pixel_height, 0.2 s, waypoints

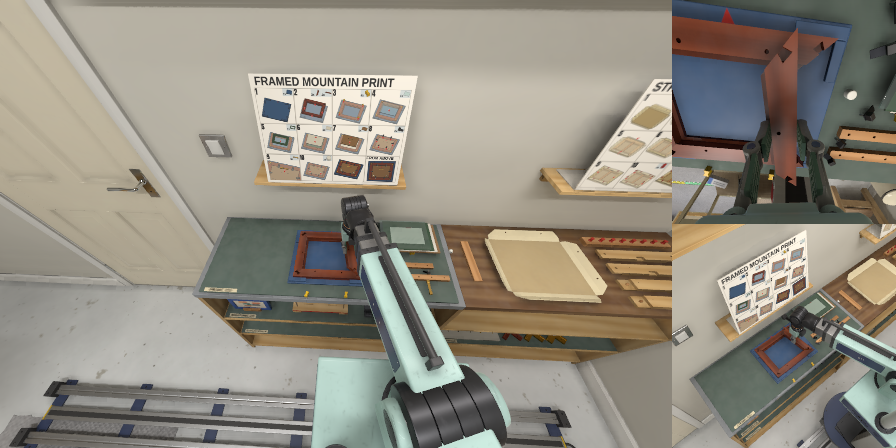R 55 754 508, 0 100 0, 99 0 11, 30. Base. Head 2 50. Camera 829, 0 77 64, 100 0 0

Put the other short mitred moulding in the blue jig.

R359250062500517500490
